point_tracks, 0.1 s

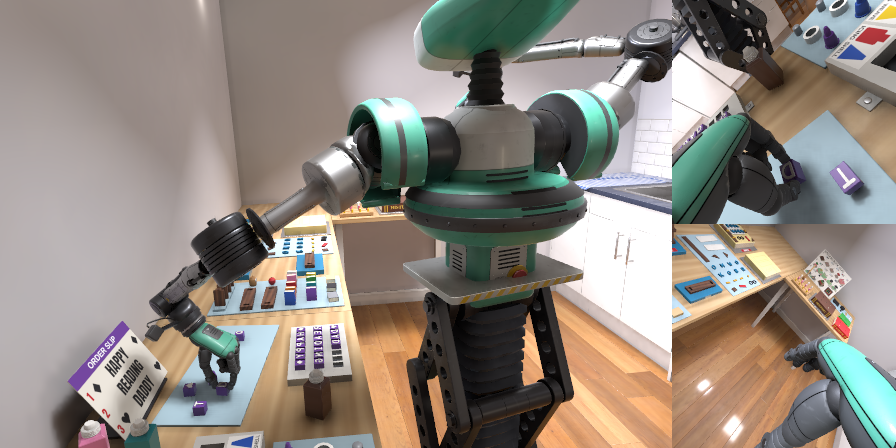R 384 -267 1257, 5 97 25, -30 -22 93, 96, tips 15 -12 123, 21 106 124, 4 106 125, -13 107 122, -28 104 102. L -249 352 940, 5 97 25, -99 2 14, 9, tips 15 -29 124, 16 -63 126, 6 -43 70, -10 -40 62, -21 -39 56. Base. Camera 606, -5 -97 -25
0: (466.0, 90.2, 1.227)
1: (477.1, 133.2, 1.203)
2: (454.0, 132.2, 1.311)
3: (0.015, -0.012, 0.123)
4: (0.021, 0.106, 0.124)
5: (0.004, 0.106, 0.125)
6: (-0.013, 0.107, 0.122)
7: (-0.028, 0.104, 0.102)
10: (215.6, 333.6, 0.910)
11: (215.9, 382.4, 0.942)
12: (228.5, 382.8, 0.938)
13: (0.015, -0.029, 0.124)
14: (0.016, -0.063, 0.126)
15: (0.006, -0.043, 0.070)
16: (-0.010, -0.040, 0.062)
17: (-0.021, -0.039, 0.056)
base: (0.000, 0.000, 0.000)

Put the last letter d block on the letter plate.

0: (466.1, 90.2, 1.227)
1: (477.1, 133.2, 1.203)
2: (454.1, 132.2, 1.311)
10: (219.3, 323.7, 0.907)
11: (219.8, 373.1, 0.938)
12: (228.8, 373.2, 0.937)
13: (0.016, -0.040, 0.122)
14: (0.017, -0.052, 0.123)
15: (0.006, -0.043, 0.067)
16: (-0.010, -0.040, 0.059)
17: (-0.020, -0.040, 0.055)
